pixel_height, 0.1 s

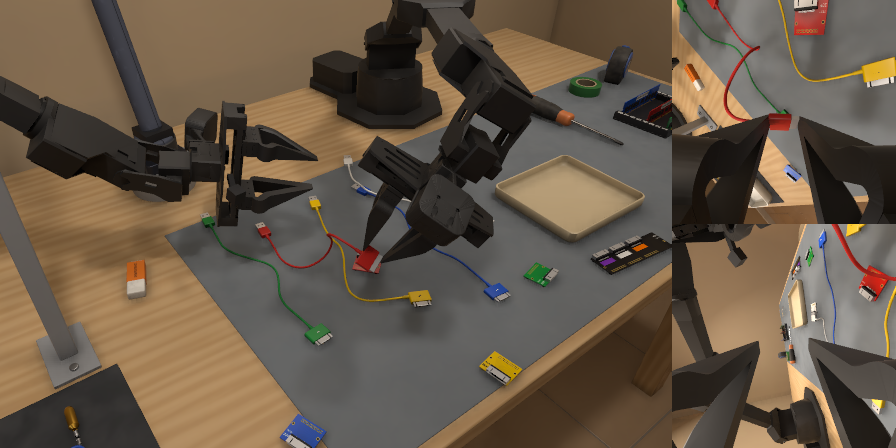R -41 366 586, 96 18 22, -18 98 -3, 39. L 44 401 477, -53 85 -1, 82 51 -26, 23. Camera 498, 0 61 79, 100 1 0

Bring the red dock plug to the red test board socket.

R303170132500500500501 L374237106512492501490
